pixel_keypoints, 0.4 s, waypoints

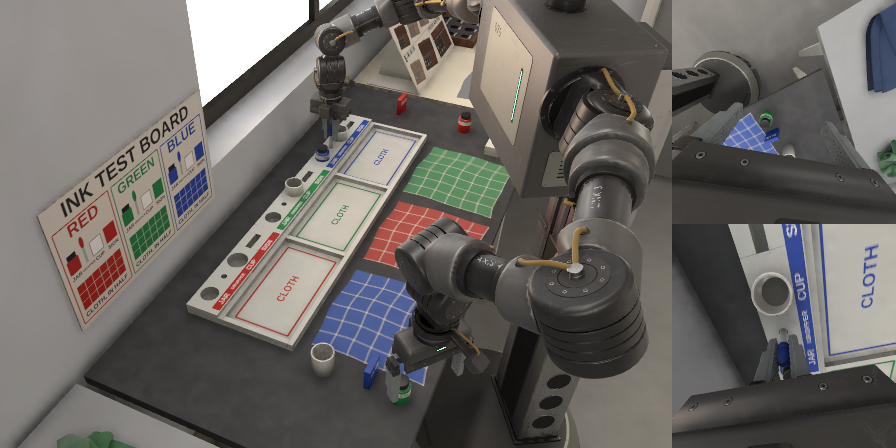R -15 -260 1850, 0 76 65, 91 27 -31, 15. L 145 250 1022, 0 76 65, -91 27 -33, 110. Base. Camera 1075, 0 -76 -65

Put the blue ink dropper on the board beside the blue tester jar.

R494313501490366501498369502 L596659500 B499500500
